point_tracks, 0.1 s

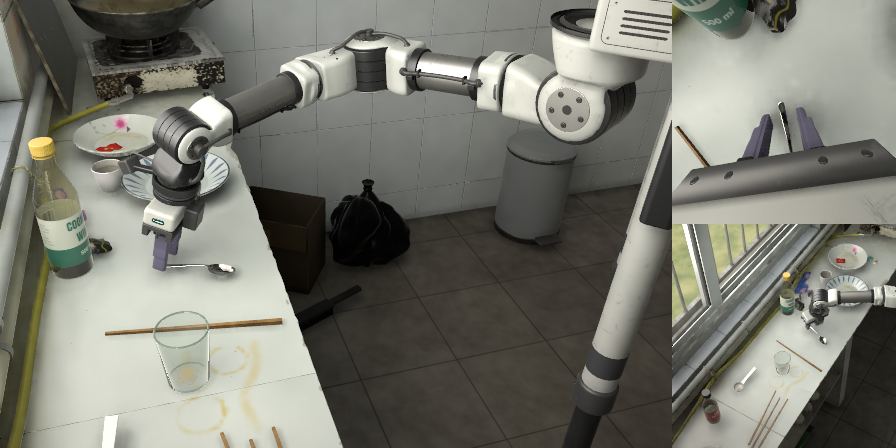R -273 49 1046, -26 78 57, 19 -54 82, 34. Camera 638, 1 -84 -54
0: (173.5, 193.6, 0.977)
1: (157.9, 263.7, 1.024)
2: (171.6, 244.2, 1.068)

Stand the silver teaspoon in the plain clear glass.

0: (174.1, 197.0, 0.980)
1: (158.3, 266.7, 1.027)
2: (172.0, 247.2, 1.071)
